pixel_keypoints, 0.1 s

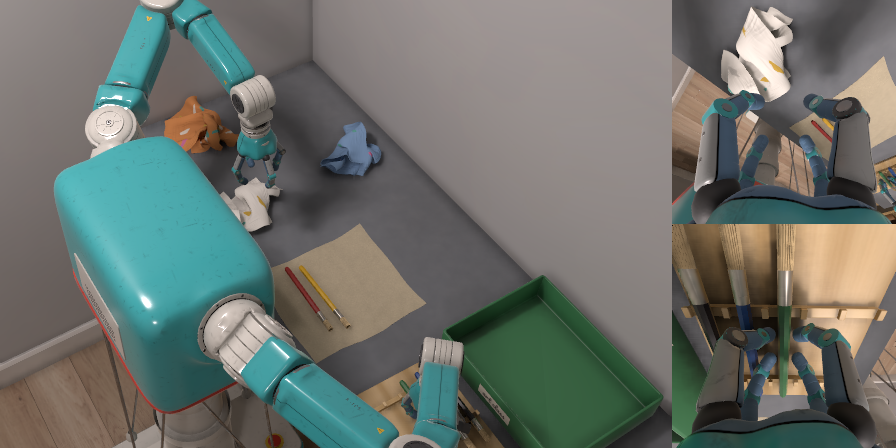R 175 368 1611, -2 64 77, -97 -19 13, 31, tips 0 -22 123, 22 0 123, 0 22 123, -22 0 123. L -164 -110 1820, -1 66 75, 84 -41 36, 59, tips 0 37 123, 36 0 123, 0 -36 123, -36 0 123. Base. Camera 1484, 2 -65 -76

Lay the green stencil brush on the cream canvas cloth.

R597739500601790500578782500t500502500i498500500m500498500r502500500 L420361500440411501406434499t500500500i501500500m500499500r499500500 B500500500
